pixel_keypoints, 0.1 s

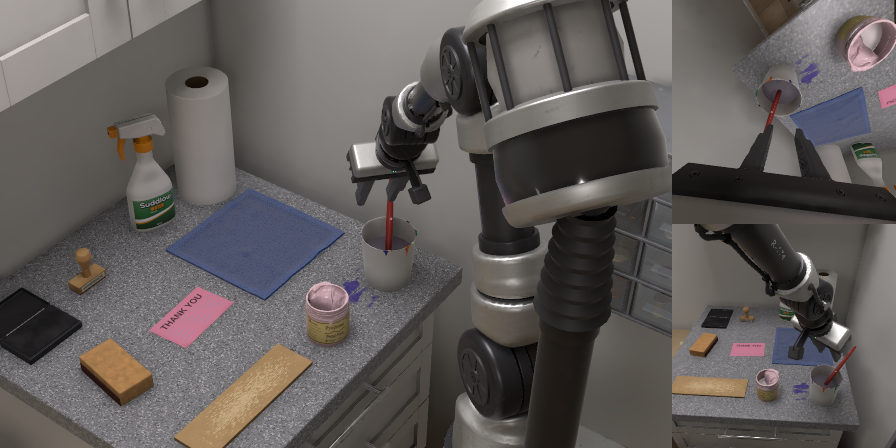R 65 -48 1819, -14 36 92, -97 13 -20, 40. Camera 2149, -1 -79 -61

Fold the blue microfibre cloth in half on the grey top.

R530384517534440513502457508
